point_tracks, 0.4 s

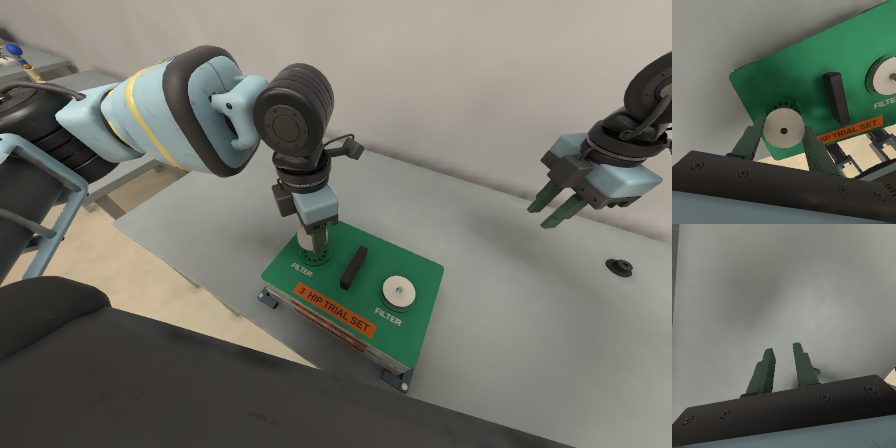R 364 -17 392, 2 63 78, 10 77 -63, 26. L -42 15 393, -1 63 78, 43 70 -57, 52. Base. Camera 1288, 0 -63 -78
0: (606.9, 153.3, 0.299)
1: (534.7, 203.6, 0.406)
2: (552.6, 223.2, 0.378)
10: (304.5, 177.7, 0.300)
11: (319.3, 247.4, 0.372)
12: (304.1, 217.5, 0.413)
base: (0.000, 0.000, 0.000)

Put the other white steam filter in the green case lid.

0: (606.0, 154.1, 0.299)
1: (534.4, 204.2, 0.407)
2: (552.2, 223.7, 0.378)
10: (305.6, 186.4, 0.312)
11: (319.7, 251.9, 0.385)
12: (305.3, 223.1, 0.425)
